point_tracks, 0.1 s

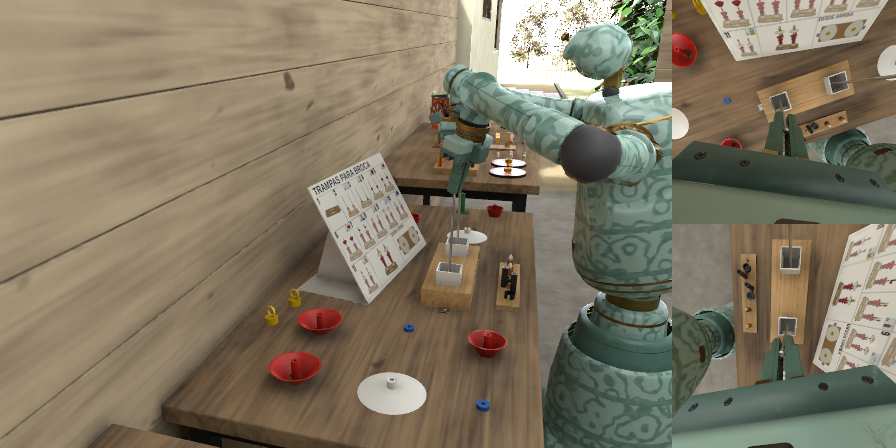R 312 -139 1380, 1 100 9, -100 1 5, 5. L 261 -81 1214, -15 86 49, 76 -22 61, 5. Base. Camera 1344, -2 -94 -33
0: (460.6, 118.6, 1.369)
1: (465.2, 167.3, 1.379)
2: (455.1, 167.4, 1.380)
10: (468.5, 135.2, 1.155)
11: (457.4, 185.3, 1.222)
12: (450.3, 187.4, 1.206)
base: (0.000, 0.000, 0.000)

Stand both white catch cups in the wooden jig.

0: (460.7, 118.8, 1.369)
1: (469.2, 167.4, 1.379)
2: (451.3, 167.6, 1.381)
10: (468.5, 135.5, 1.155)
11: (460.2, 184.7, 1.228)
12: (447.7, 188.4, 1.201)
